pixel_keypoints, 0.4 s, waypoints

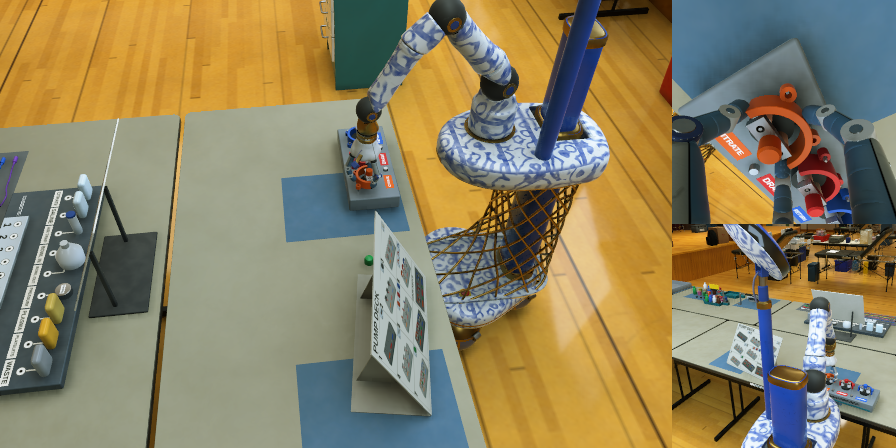R 86 -151 1893, -3 68 73, -61 -59 53, 64, tips 0 -45 147, 26 14 149, -41 21 147. Base. Camera 2166, -1 -69 -73

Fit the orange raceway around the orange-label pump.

R529387506533441507519423503t500501500i490494497m504502500 B500500500
